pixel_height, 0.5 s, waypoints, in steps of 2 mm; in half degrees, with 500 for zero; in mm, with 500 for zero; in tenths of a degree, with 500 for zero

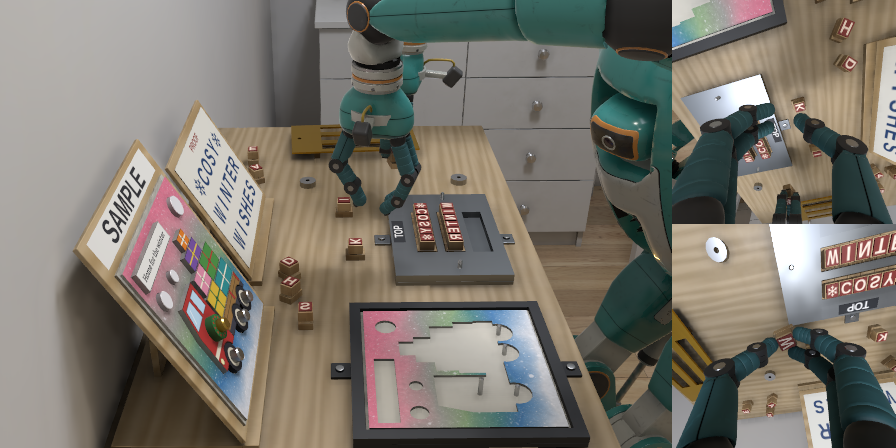R 82 467 1067, -7 100 -1, -14 -2 -99, 12, tips 0 -15 145, 12 17 147, -12 12 145. L 45 454 881, 0 100 1, -95 -1 31, 20, tips 0 19 146, 12 -18 146, -12 -18 147. Base. Camera 1408, 0 49 87, 100 1 0

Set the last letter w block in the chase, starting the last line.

R443160471511405508488t500505498i500494498m500500500 L373196477500500500501t500499500i500500500m500501500 B500500500
